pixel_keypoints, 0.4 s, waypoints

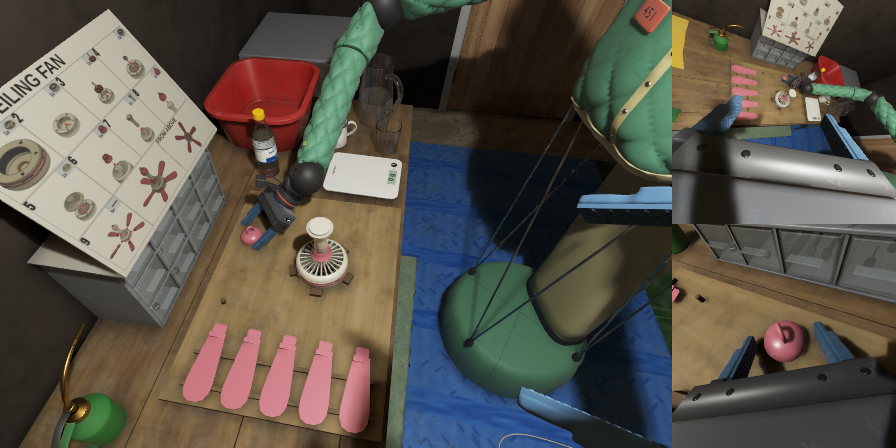R -218 23 974, -70 67 24, -46 -68 57, 80. L 138 45 212, -56 -5 82, 42 -88 23, 110. Camera 792, -1 -64 -77

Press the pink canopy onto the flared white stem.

R446465499420525510412499490 L945748501768468500707786500
